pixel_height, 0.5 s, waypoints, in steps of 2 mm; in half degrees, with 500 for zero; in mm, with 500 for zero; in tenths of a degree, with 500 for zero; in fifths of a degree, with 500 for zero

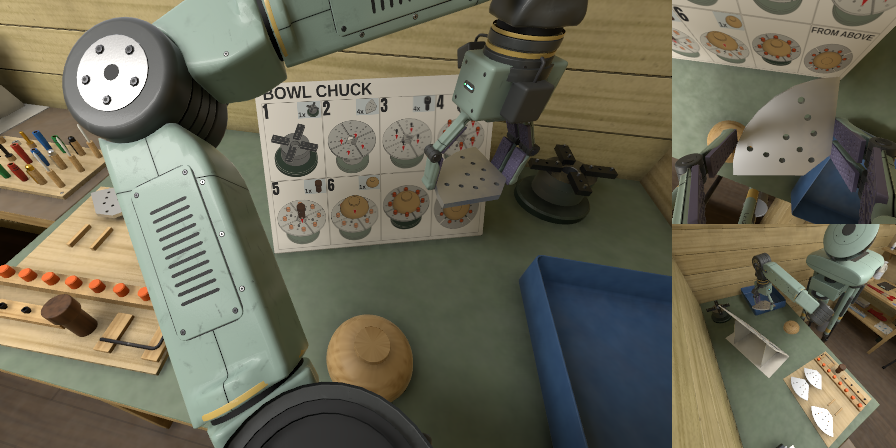R 176 256 325, -1 100 -1, 97 2 23, 98. Base. Head -4 47. Camera 1328, 0 73 68, 100 0 0

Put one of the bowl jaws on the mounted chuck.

R538147524501475499489 B500500500
